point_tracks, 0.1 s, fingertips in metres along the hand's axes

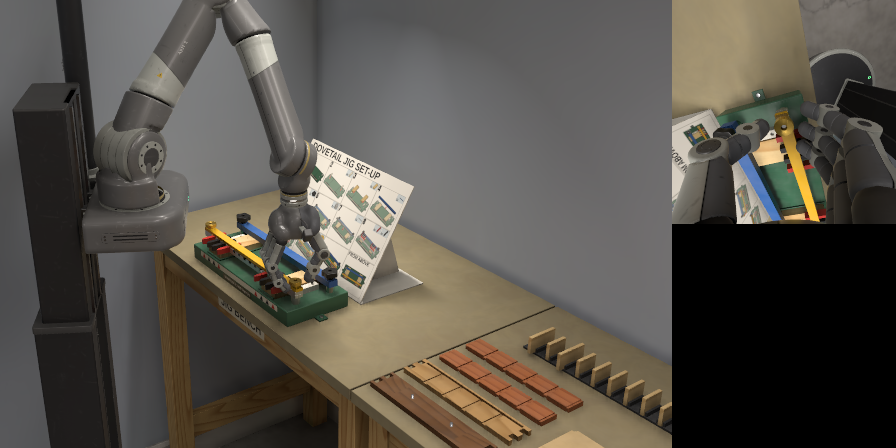R -91 115 2075, 0 92 40, -96 12 -27, 39, tips 0 -32 176, 30 30 178, 0 30 178, -30 30 178. Base. Camera 1053, 0 -91 -40
0: (293.5, 225.3, 2.026)
1: (307.0, 272.8, 2.083)
2: (281.5, 276.3, 2.067)
3 thumb: (0.000, -0.032, 0.176)
4 index: (0.030, 0.030, 0.178)
5 middle: (0.000, 0.030, 0.178)
6 ring: (-0.030, 0.030, 0.178)
base: (0.000, 0.000, 0.000)

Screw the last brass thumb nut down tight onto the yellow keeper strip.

0: (293.4, 224.3, 2.024)
1: (304.3, 269.5, 2.091)
2: (284.1, 277.6, 2.054)
4 index: (0.030, 0.029, 0.178)
